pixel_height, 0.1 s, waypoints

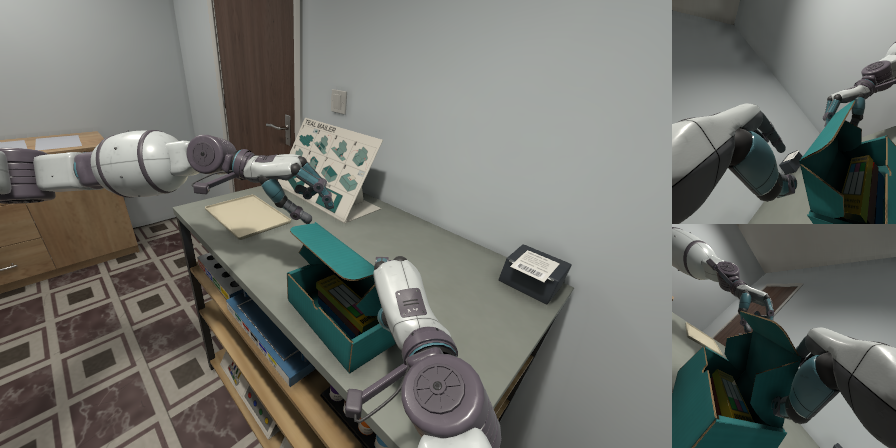R 108 367 431, 5 62 78, -14 -77 62, 22, tips 21 29 153, 22 88 155, 9 54 91. L -27 296 598, 68 73 -8, -70 68 22, 26, tips 21 -25 153, 22 -90 155, 9 -54 93. Base. Camera 509, 3 48 88, 100 -5 0

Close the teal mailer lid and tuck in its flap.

R385288143500501500498t500501500i500497500m500500501 L314204225499495506499t500499500i500500500m500500500 B500500500
